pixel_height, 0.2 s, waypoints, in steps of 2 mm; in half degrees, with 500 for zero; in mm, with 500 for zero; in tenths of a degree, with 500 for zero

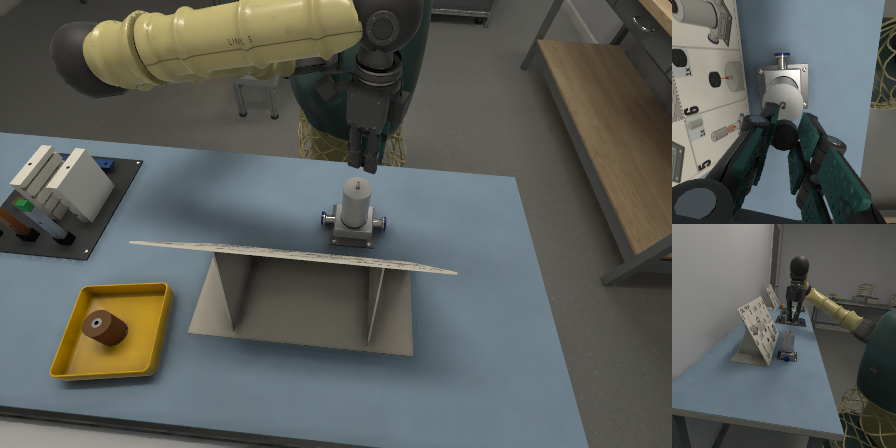R 65 418 426, 1 100 0, 42 0 91, 21. Base. Camera 1504, 2 83 56, 100 -3 0

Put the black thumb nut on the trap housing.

R360156541500487501490 B500500500
